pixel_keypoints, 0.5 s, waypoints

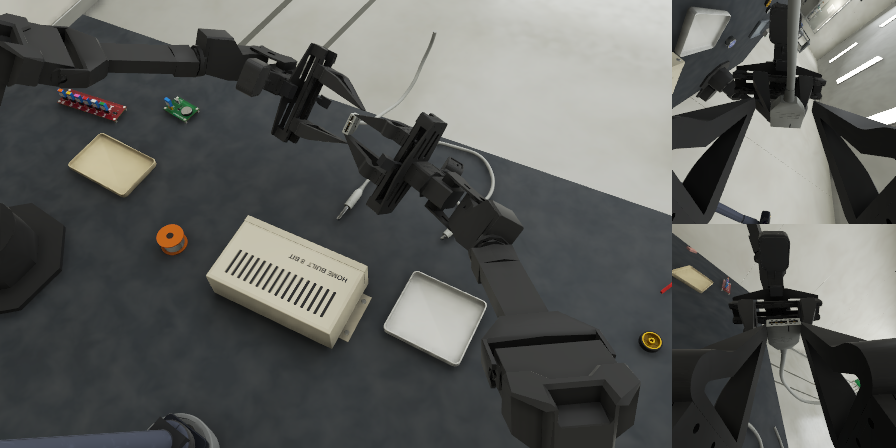R 32 -134 846, -69 -61 39, 47 -79 -40, 30. L 18 -146 865, 72 54 -43, 43 -84 -33, 52. Camera 832, -6 -54 -84

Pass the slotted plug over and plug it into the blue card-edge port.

R584430500514377499529337501 L455291497520317499503372494
